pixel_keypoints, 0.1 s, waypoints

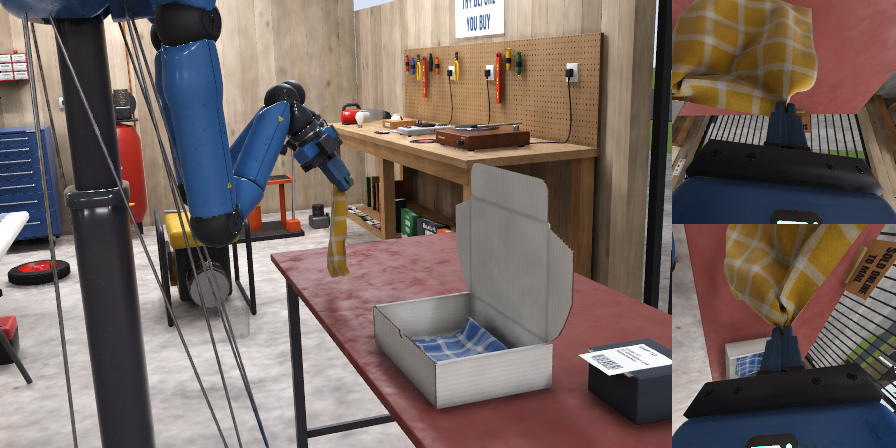R 19 -87 1543, 60 77 22, 59 -61 53, 4. L 17 -122 1702, 57 80 19, 3 -25 97, 3. Base. Camera 527, -5 -97 -22

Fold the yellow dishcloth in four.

R476377505505446507510440505 L482364508510424508509428504 B500500500
